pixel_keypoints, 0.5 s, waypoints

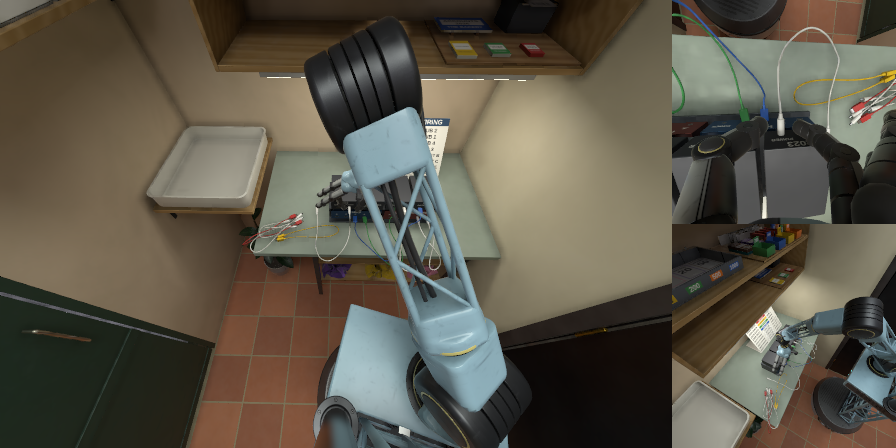R 57 -71 950, -14 63 76, -99 -13 -8, 33, tips 0 -34 178, 30 125 157, 0 22 179, -30 125 156. Base. Camera 897, 0 -55 -83

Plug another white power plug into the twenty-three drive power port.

R530462523514488516507483501t500510497i500500500m500500499r500500500 B500500500
